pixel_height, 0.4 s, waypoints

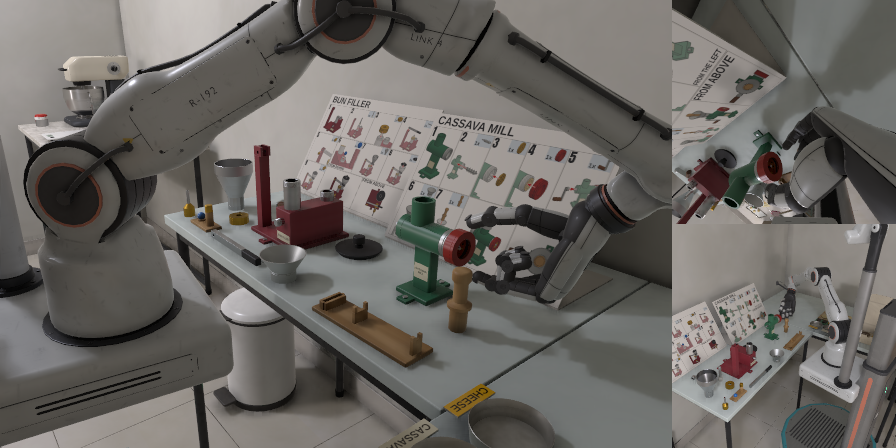R 227 317 742, -78 18 60, 19 98 -4, 46, tips 21 20 176, 21 113 178, 9 62 105, -14 58 90, -31 57 83. Base. Camera 435, 0 35 94, 100 0 0

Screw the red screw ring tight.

R477245125483519475501t500500500i500499500m500500500r500499503l501499502 B500500500
